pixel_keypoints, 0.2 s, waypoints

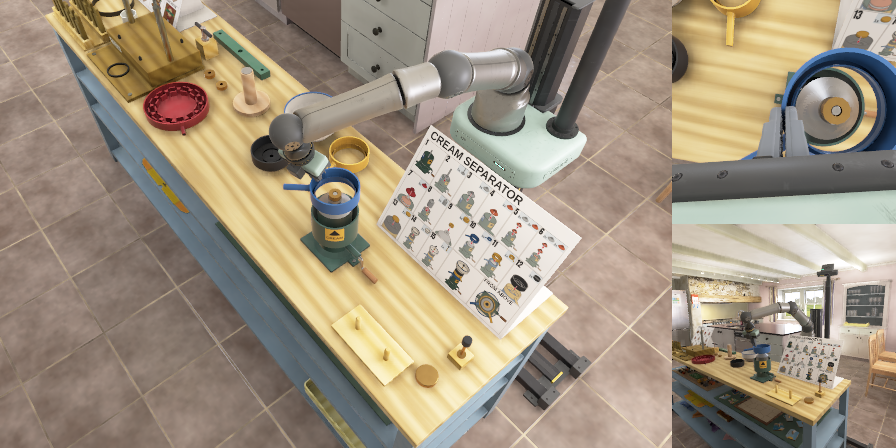R -51 -120 1353, 22 32 92, 80 48 -36, 3. Base. Camera 2049, 0 -60 -80

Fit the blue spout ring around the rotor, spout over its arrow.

R465400507476428506481433508 B500500500
